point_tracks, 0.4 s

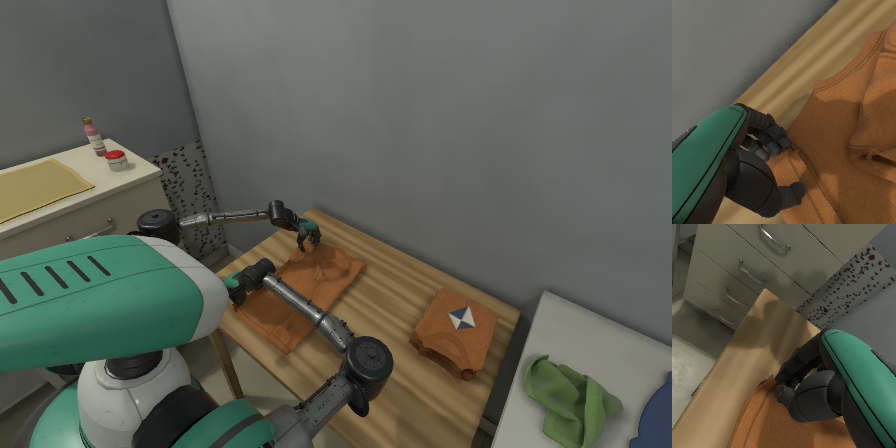R -287 231 938, -5 77 64, -77 -44 47, 0, tips 13 45 122, 18 57 125, 4 56 124, -13 52 122, -27 54 110. L -98 79 1159, -1 78 63, -71 44 -55, 39, tips 15 -20 124, 21 -74 125, 4 -74 125, -13 -74 122, -28 -77 109. Base. Camera 812, 3 -78 -63
0: (231.5, 274.2, 0.862)
1: (239.9, 303.1, 0.934)
2: (235.6, 299.4, 0.943)
3: (0.013, 0.045, 0.122)
4: (0.018, 0.057, 0.125)
5: (0.004, 0.056, 0.124)
6: (-0.013, 0.052, 0.122)
7: (-0.027, 0.054, 0.110)
10: (306.4, 218.7, 1.084)
11: (301.8, 248.5, 1.143)
12: (314.2, 240.8, 1.175)
13: (0.015, -0.020, 0.124)
14: (0.021, -0.074, 0.125)
15: (0.004, -0.074, 0.125)
16: (-0.013, -0.074, 0.122)
17: (-0.028, -0.077, 0.109)
base: (0.000, 0.000, 0.000)

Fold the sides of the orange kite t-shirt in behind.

0: (231.5, 274.2, 0.862)
1: (239.9, 303.1, 0.933)
2: (235.6, 299.4, 0.943)
3: (0.020, 0.073, 0.106)
4: (0.020, 0.039, 0.117)
5: (0.004, 0.048, 0.121)
6: (-0.013, 0.053, 0.122)
10: (306.5, 219.2, 1.085)
11: (302.4, 248.5, 1.146)
12: (313.7, 241.5, 1.176)
13: (0.015, -0.025, 0.124)
14: (0.021, -0.071, 0.125)
15: (0.004, -0.073, 0.125)
16: (-0.013, -0.069, 0.122)
17: (-0.028, -0.071, 0.109)
